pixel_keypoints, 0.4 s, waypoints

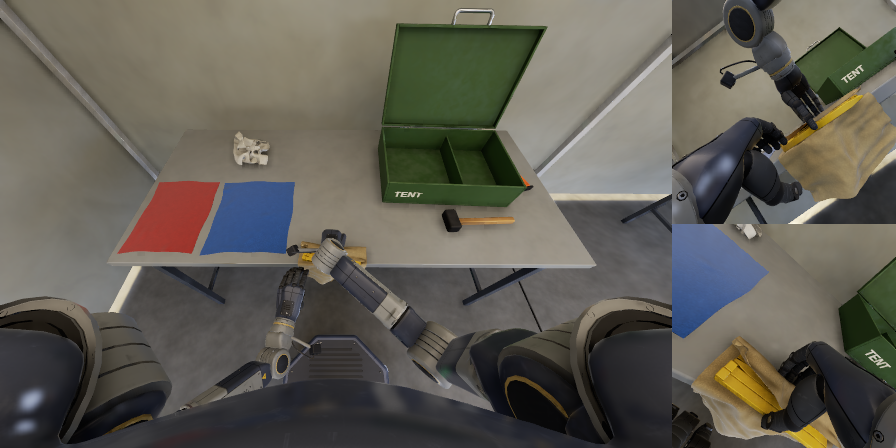R -25 93 780, -1 54 84, 6 -84 54, 51, tips 17 -1 124, 21 65 126, 4 65 125, -13 64 122, -28 61 109. L -105 191 736, 14 -28 95, -11 95 30, 60, tips 15 -9 124, 21 -84 125, 4 -84 125, -13 -85 122, -28 -87 109. Base. Head 0 57. Camera 725, 0 -54 -84

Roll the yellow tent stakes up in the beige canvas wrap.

R491508509492545513493523503t499526500i499489497m499494498r501495498l500500500 L455619500466603502468567498t500500500i500500500m500500500r500500500l500500500 E501500
